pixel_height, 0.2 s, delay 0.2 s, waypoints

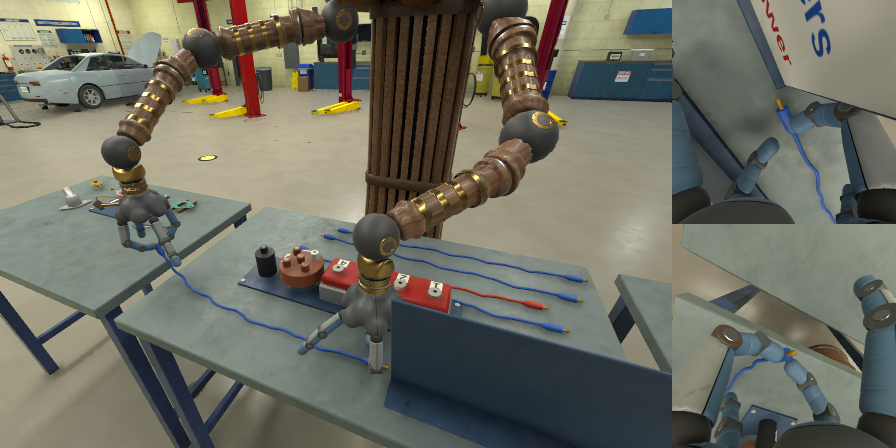R -537 501 744, 0 100 0, 65 0 76, 10, tips 0 -14 163, 116 0 177, -1 15 162, -124 0 174. L 64 570 421, 0 100 -9, -1 -9 -100, 26, tips 0 23 163, 146 0 157, 0 -23 163, -146 0 157. Base. Camera 592, -1 51 86, 100 2 0

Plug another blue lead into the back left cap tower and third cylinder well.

R156246090500500499490t500513489i501500500m501480483r494500496 L372360000510496500501t500501500i500500500m500500500r501500500 B500500500
